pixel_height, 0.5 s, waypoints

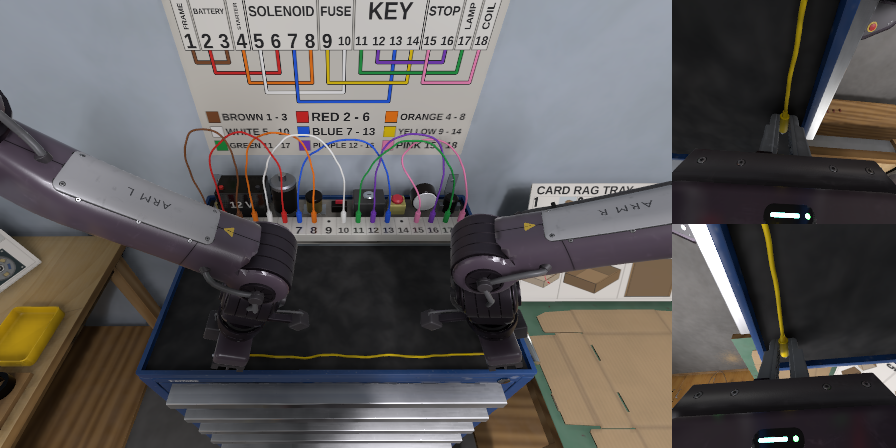R 279 569 241, 38 93 0, 0 0 100, 11. L -190 569 240, -38 93 0, 1 0 -100, 11. Base. Head 0 46. Camera 584, 0 72 70, 100 0 0

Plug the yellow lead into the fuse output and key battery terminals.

R501327066528528538489 L225328066529472463489 B500500500
